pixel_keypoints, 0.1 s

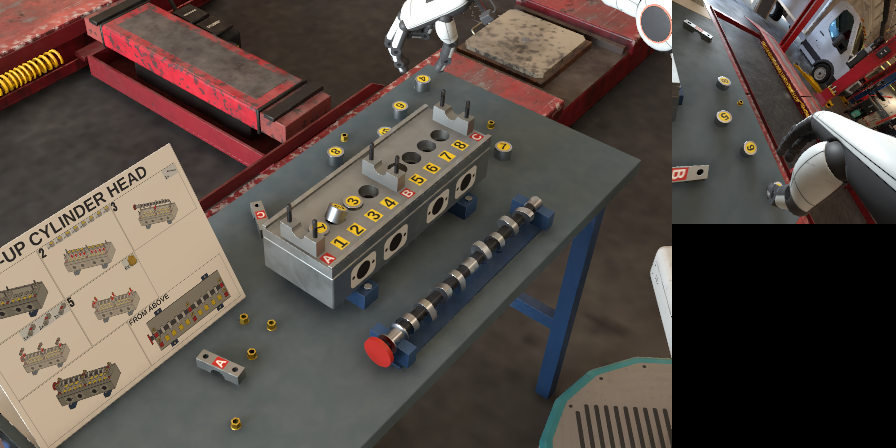R 183 -344 1944, 0 64 77, -99 -10 9, 52, tips 21 29 177, 33 103 178, 9 103 178, -14 57 94, -31 56 84. Base. Camera 1178, 0 -73 -68

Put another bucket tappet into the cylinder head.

R592194521602261522572258520t500499500i500500500m500500500r500500500l501500500
